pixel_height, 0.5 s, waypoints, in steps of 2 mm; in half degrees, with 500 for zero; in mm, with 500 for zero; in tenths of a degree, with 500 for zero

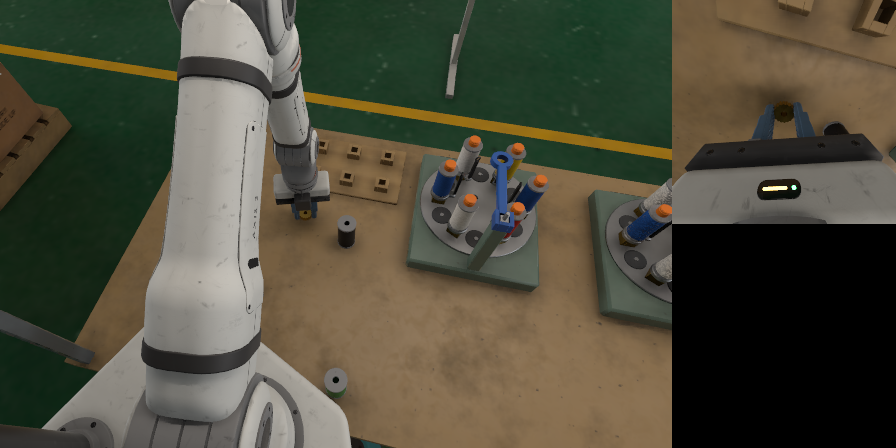R -74 771 486, 0 100 0, 100 0 9, 27. Base. Camera 1605, -1 86 51, 100 1 0

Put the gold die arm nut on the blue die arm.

R357186495500432500473 B500500500
